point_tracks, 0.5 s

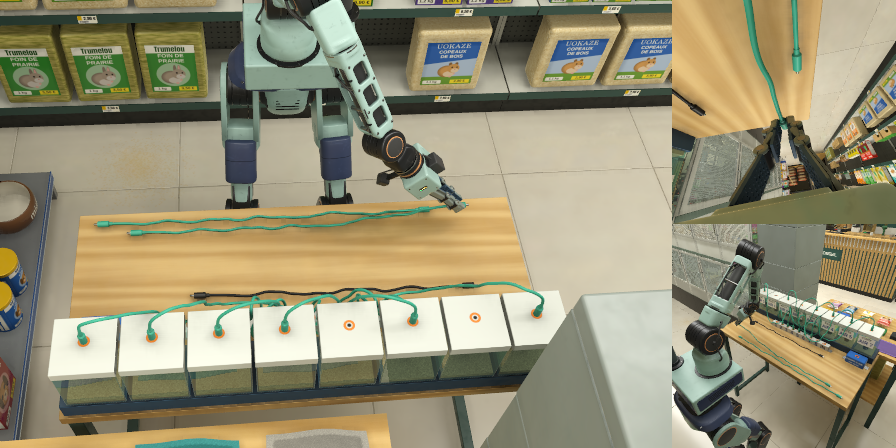R 267 -51 1743, 61 39 69, -16 -79 59, 12. Camera 2280, 6 -56 -82
0: (425.3, 177.0, 1.661)
1: (455.4, 205.7, 1.733)
2: (451.8, 194.7, 1.752)

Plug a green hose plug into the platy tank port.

0: (437.2, 175.5, 1.606)
1: (458.3, 208.7, 1.688)
2: (453.7, 203.1, 1.702)
